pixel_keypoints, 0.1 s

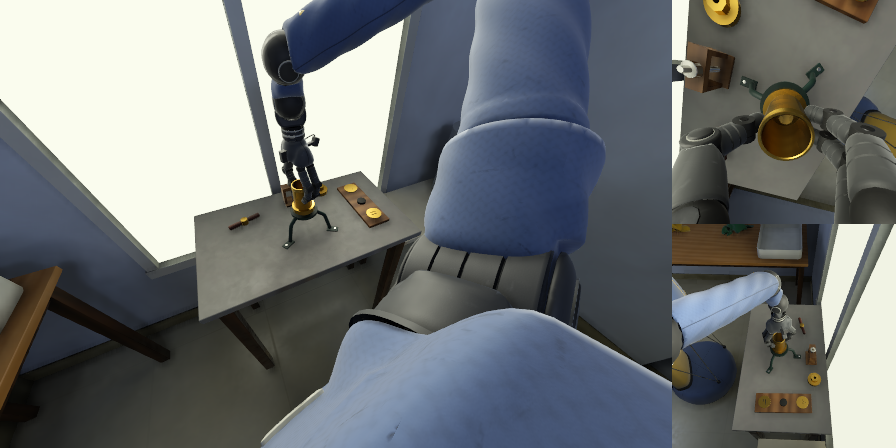R -111 -105 720, 0 71 71, 68 52 -52, 48, tips 0 -35 176, 15 35 177, -15 36 177. Base. Camera 607, 0 -70 -71

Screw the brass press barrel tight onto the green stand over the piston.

R460399500464443500466457500t500528491i500478494m500478494 B500500500
